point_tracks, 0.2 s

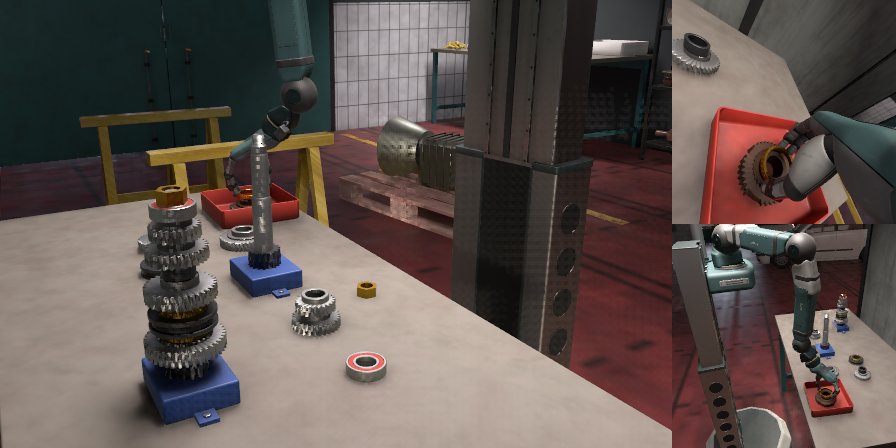R -186 -71 1403, 1 95 31, -96 -8 26, 49, tips 15 13 124, 21 77 125, 3 78 125. Base. Camera 1201, -2 -95 -31
0: (245.8, 134.9, 1.366)
1: (263.7, 191.0, 1.394)
2: (234.1, 189.0, 1.412)
3: (0.015, 0.013, 0.124)
4: (0.021, 0.077, 0.125)
5: (0.003, 0.078, 0.125)
base: (0.000, 0.000, 0.000)

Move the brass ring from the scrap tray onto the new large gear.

0: (244.5, 124.2, 1.347)
1: (259.5, 181.0, 1.378)
2: (235.6, 179.7, 1.391)
3: (0.016, 0.029, 0.122)
4: (0.020, 0.067, 0.123)
5: (0.004, 0.071, 0.123)
